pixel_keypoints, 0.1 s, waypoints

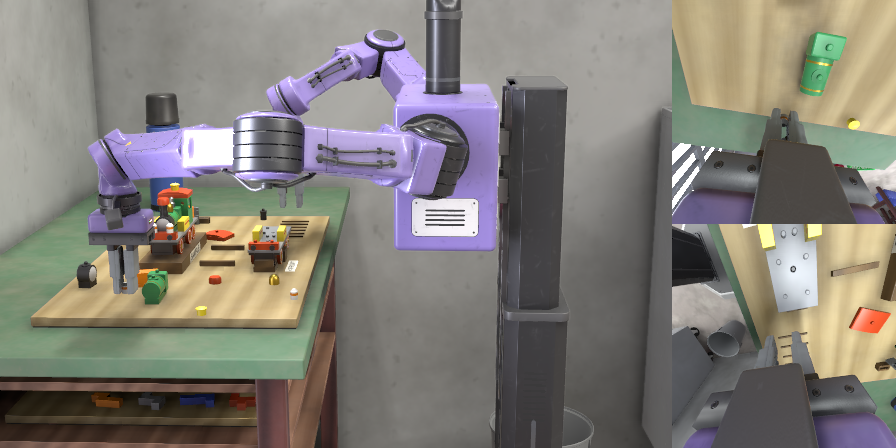R -92 -48 1961, 2 97 24, -100 0 7, 23. L -342 99 1549, 1 97 24, 100 0 -7, 12. Base. Camera 526, -2 -97 -24

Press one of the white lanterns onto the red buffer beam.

R453378500465464500444464500 L306442518317548517305548516 B500500499
